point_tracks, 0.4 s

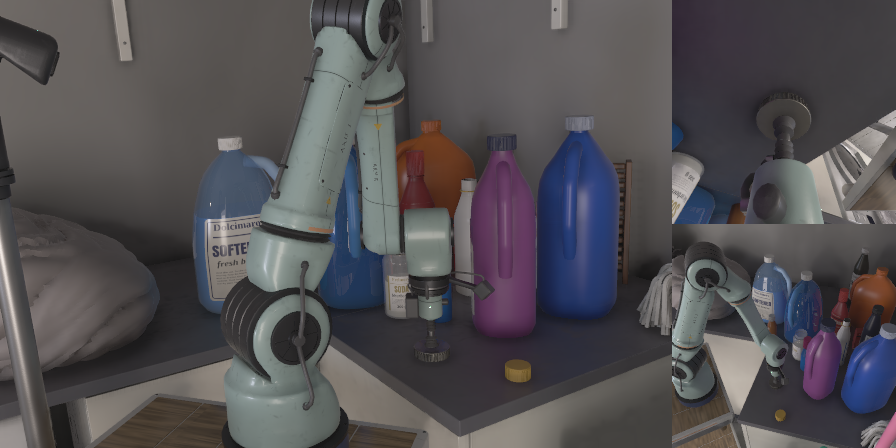R 163 206 1142, 6 97 23, -14 24 -96, 40. Camera 496, -7 -97 -23
0: (428.5, 277.0, 1.114)
1: (430.7, 336.7, 1.171)
2: (430.5, 351.3, 1.114)

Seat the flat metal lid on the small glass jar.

0: (428.5, 279.3, 1.115)
1: (430.7, 343.6, 1.153)
2: (430.6, 348.5, 1.133)
